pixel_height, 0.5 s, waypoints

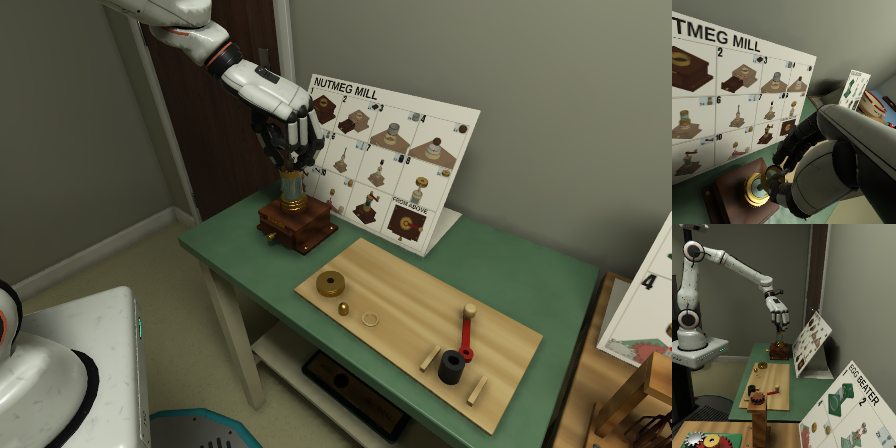R -98 331 640, 2 100 1, 100 -2 -8, 23, tips 21 44 176, 33 89 178, 9 89 178, -14 57 93, -31 57 82. Base. Camera 513, -1 61 79, 100 2 0

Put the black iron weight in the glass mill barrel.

R293145224500503500523t500489500i500512500m500511500r500500500l500499502 B500500500
